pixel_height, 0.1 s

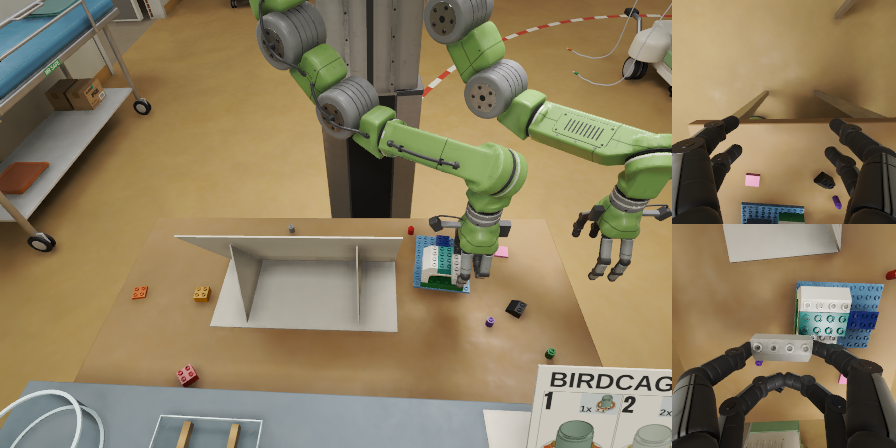R 225 680 498, 0 100 -1, 12 1 99, 57, tips 19 -38 146, 18 35 146, -18 5 140, -18 -6 140. L 506 709 543, 0 100 0, -11 0 -99, 101, tips 19 58 147, 18 -58 147, -18 -58 147, -18 58 146. Base. Camera 802, -5 73 68, 100 7 0

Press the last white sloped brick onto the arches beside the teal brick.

R469251120501500500486t500528493i500460485m500487494r500513494 L593252093500500500499t500500500i500500500m500500500r500500500 B500500500
